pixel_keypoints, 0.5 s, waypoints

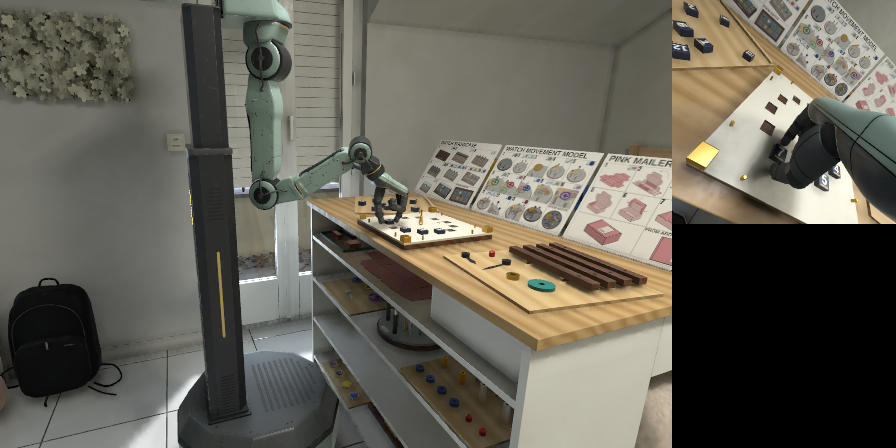R 180 -19 1369, -2 97 24, 94 -7 34, 20, tips 19 28 148, 20 82 149, 8 52 83, -13 49 74. Base. Camera 371, 0 -97 -25

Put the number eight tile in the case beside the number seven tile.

R556420513548473514561471514t500501500i499502501m500500506r500500506 B500500500
